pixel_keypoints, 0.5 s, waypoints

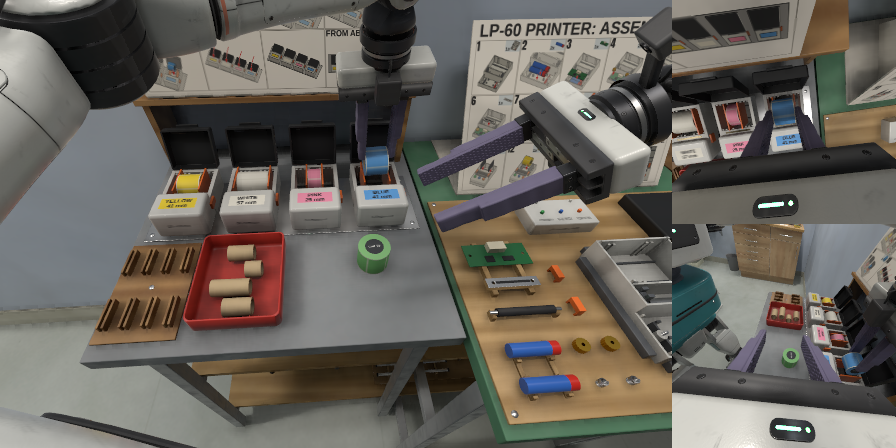R 119 -33 361, -86 38 34, -7 -75 66, 66. L 71 -132 549, 4 54 84, 100 -8 1, 40. Base. Head 12 49. Camera 427, 0 -66 -75

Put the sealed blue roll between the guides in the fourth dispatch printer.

R712385500 L549321540553404535526406532 B500500500
